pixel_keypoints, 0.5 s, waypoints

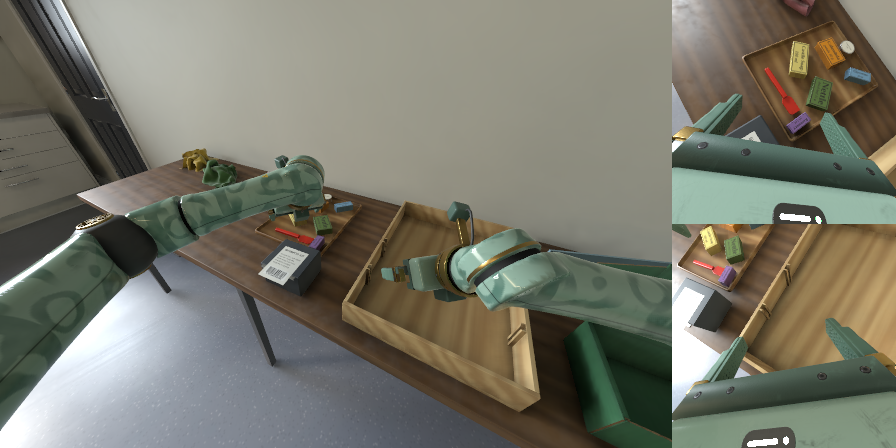R 157 89 442, -13 19 97, 98 -11 15, 110. L -111 -33 612, -24 23 94, 94 -20 28, 110. Base. Head 8 37. Camera 504, 0 -80 -60

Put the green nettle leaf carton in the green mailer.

R616567500 L462459500 B546518512
